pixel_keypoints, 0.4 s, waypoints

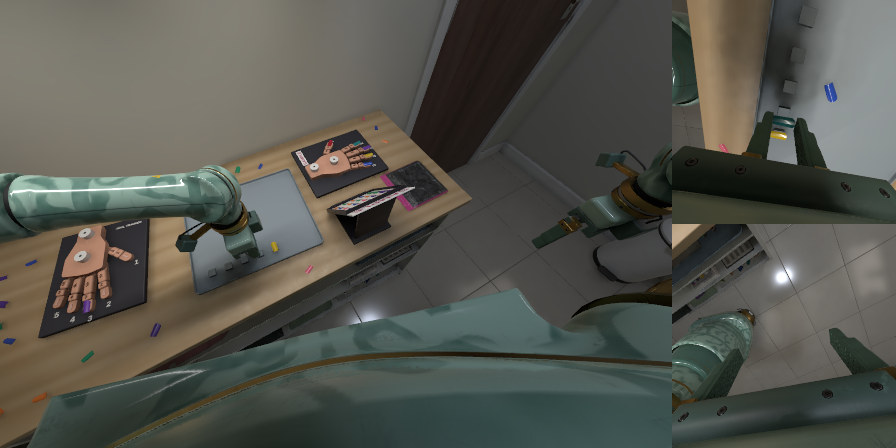R 476 26 464, 0 49 87, 98 -18 10, 110. L -199 55 535, 0 49 87, -42 -79 45, 28. Base. Camera 548, 0 -49 -87

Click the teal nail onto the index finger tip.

R794468500 L305521415344545430348567435 B500500500
